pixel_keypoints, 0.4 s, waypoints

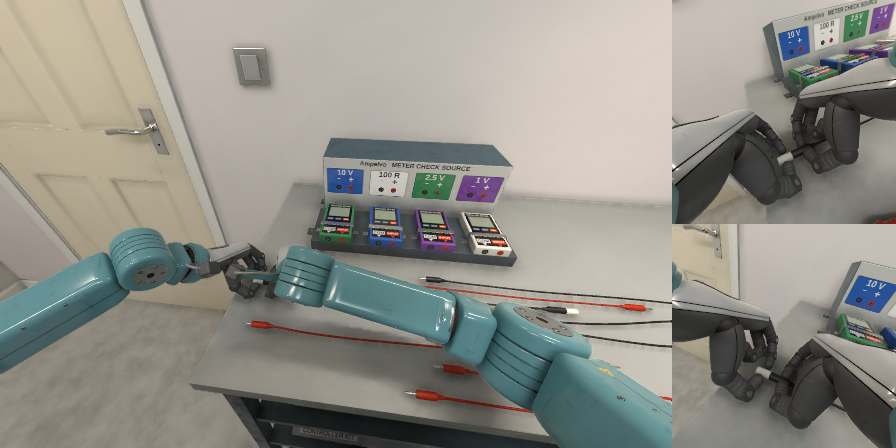R -131 127 535, -46 66 59, 12 -61 78, 0, tips 18 35 105, 19 56 107, 7 45 63. L -155 124 538, 46 73 50, -14 61 -78, 8, tips 18 -29 106, 18 -60 108, 7 -44 64. Base. Head 6 38. Camera 423, 0 -79 -61

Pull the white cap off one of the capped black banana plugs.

R458538502435596501438584501t501511494i502490494m500500500 L386530504423596508426583499t500496501i501504501m499500510 B500500500
